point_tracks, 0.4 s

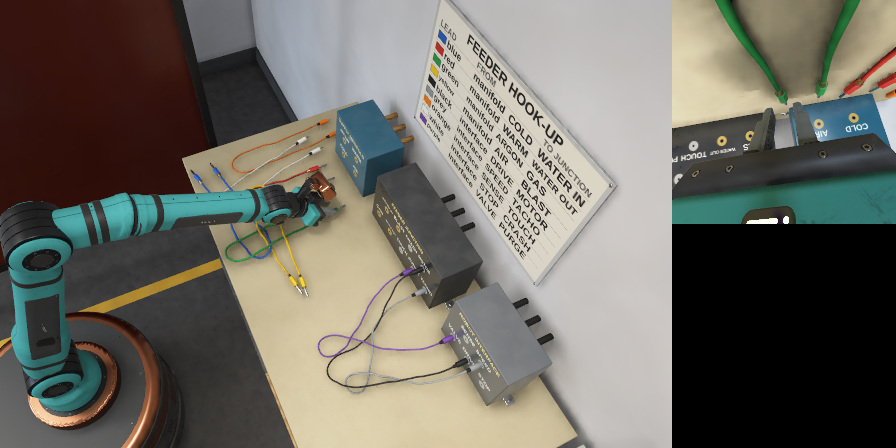R -21 -47 1577, 64 2 77, -52 -73 44, 26. Camera 1352, 3 -53 -85
0: (299.4, 204.9, 1.485)
1: (331.8, 212.4, 1.567)
2: (323.7, 201.1, 1.587)

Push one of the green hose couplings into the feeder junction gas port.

0: (301.7, 208.6, 1.505)
1: (333.5, 215.7, 1.587)
2: (325.5, 204.5, 1.608)
